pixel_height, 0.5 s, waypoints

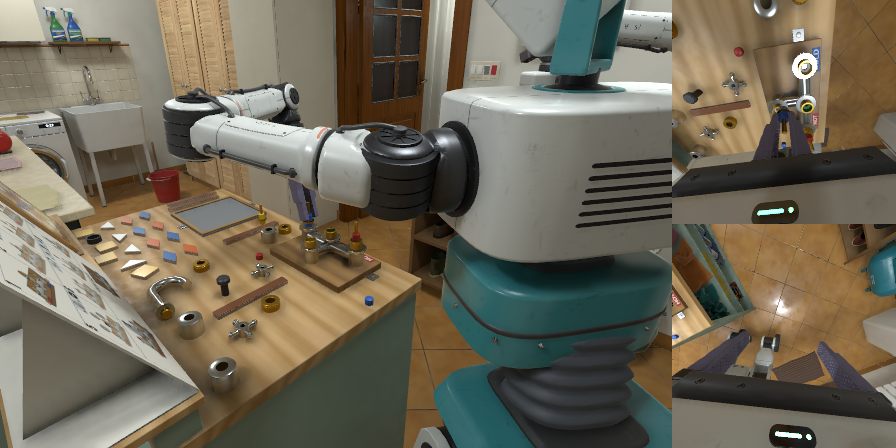R 456 221 852, 0 100 0, 98 0 18, 128. L -71 350 809, 19 96 -20, 71 0 70, 17. Base. Camera 481, -1 42 91, 100 2 0

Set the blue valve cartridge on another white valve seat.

R538149260500500500500 L307203122503500503493 B500500500
